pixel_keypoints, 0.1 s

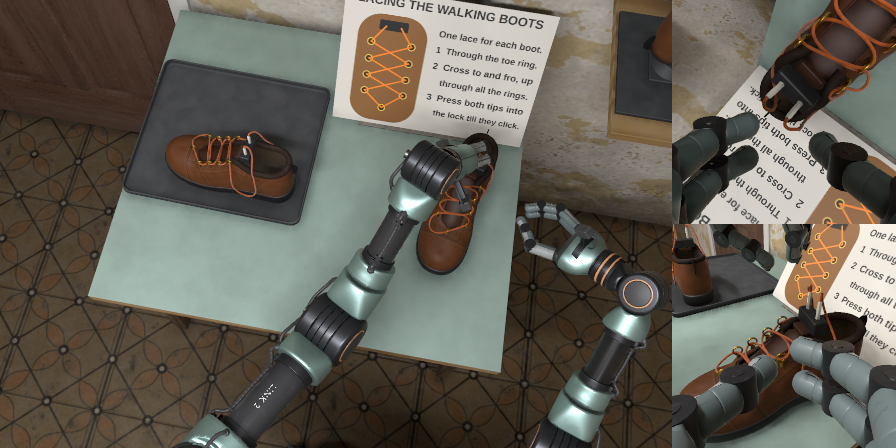R 350 -11 1275, -66 -53 54, 70 -69 19, 8, tips 0 -13 145, 12 12 147, -12 13 147. L 238 -117 1288, 40 -14 91, -86 29 42, 30, tips 0 24 146, 12 -23 147, -12 -23 147. Base. Camera 2144, 1 -36 -93

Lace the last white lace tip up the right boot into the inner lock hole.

R748545497685502497699481498t500491500i500508500m500508500 L608409500610411502640394498t500508500i500492500m500493500 B500500500
